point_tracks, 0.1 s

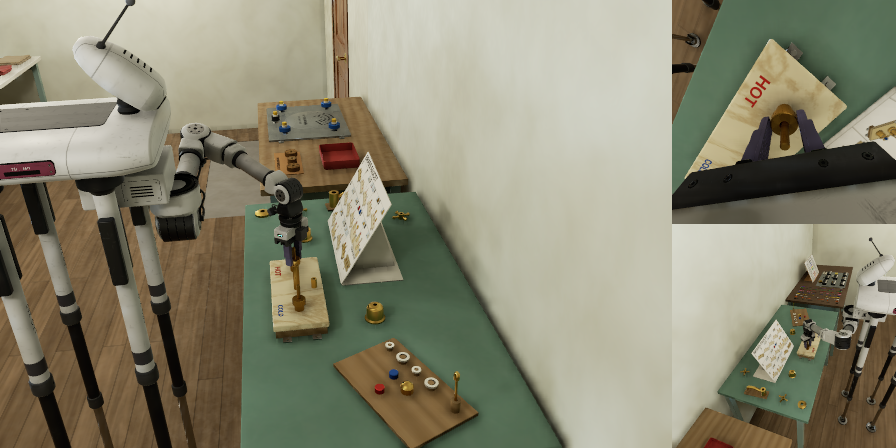R -128 104 1817, 3 88 47, 53 -41 75, 35. Base. Camera 1027, -3 -88 -47
0: (290.0, 222.3, 1.761)
1: (287.3, 261.7, 1.797)
2: (297.8, 253.4, 1.838)
base: (0.000, 0.000, 0.000)

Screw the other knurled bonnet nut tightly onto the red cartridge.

0: (290.6, 222.0, 1.761)
1: (292.3, 261.0, 1.797)
2: (294.0, 253.5, 1.836)
